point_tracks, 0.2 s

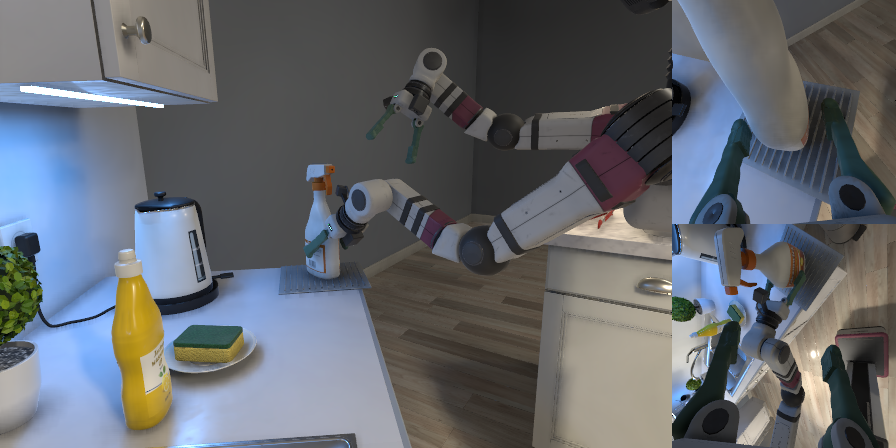R 128 -176 978, -43 90 -7, 83 42 37, 100. L -20 53 1015, -42 50 76, 81 -16 56, 88. Camera 365, -4 -97 -23
0: (412.8, 99.7, 0.986)
1: (370.0, 133.0, 0.956)
2: (411.0, 158.5, 1.000)
10: (349.1, 219.4, 0.924)
11: (344.9, 241.1, 1.045)
12: (307.3, 249.7, 0.984)

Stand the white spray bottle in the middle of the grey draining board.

0: (413.0, 99.5, 0.985)
1: (370.1, 132.8, 0.955)
2: (411.1, 158.4, 0.999)
10: (359.9, 215.8, 0.890)
11: (356.4, 238.1, 1.014)
12: (313.7, 247.9, 0.947)
